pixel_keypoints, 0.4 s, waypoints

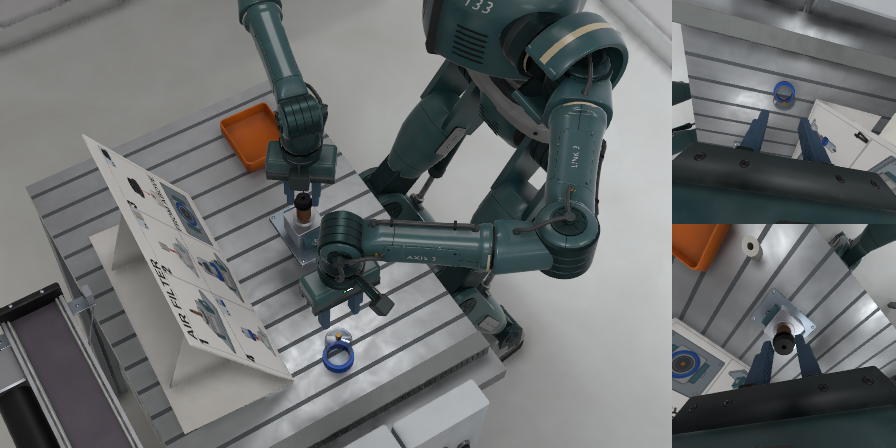R -55 -45 1801, 0 56 83, 100 7 -5, 31. L 5 135 1629, -1 56 83, -86 41 -29, 42. Base. Camera 1575, 0 -56 -83

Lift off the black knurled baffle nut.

R465393500460443506473475494 L503570500485644500519618500 B499500500
